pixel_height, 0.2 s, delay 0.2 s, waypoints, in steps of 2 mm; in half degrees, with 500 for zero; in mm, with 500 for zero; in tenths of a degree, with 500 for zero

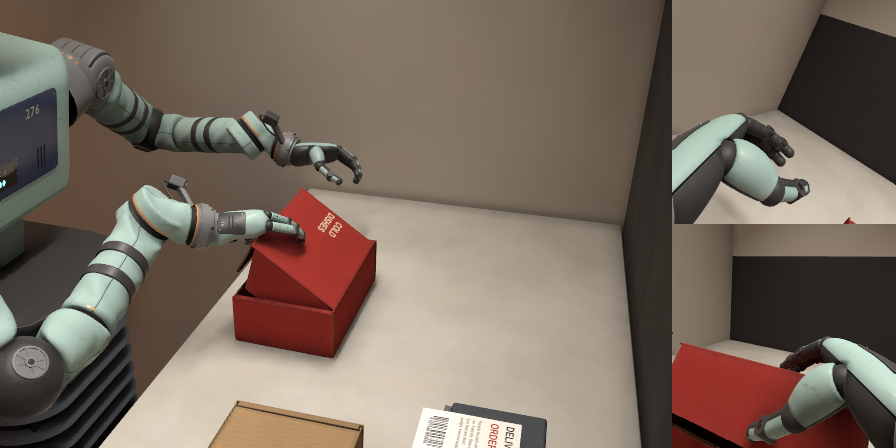R -92 533 1040, 44 66 60, 90 -34 -28, 66, tips 14 1 106, 17 78 106, 3 81 105. L 20 524 1261, 54 34 -77, -82 0 -57, 27, tips 13 -19 105, 18 -59 105, 3 -59 105. Base. Camera 1467, 0 44 90, 100 0 0

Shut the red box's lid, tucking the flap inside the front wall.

R277242463494500480493t499504500i500497500m500498500 L346177471500500500501t500500500i500500500m500500500 B500500500
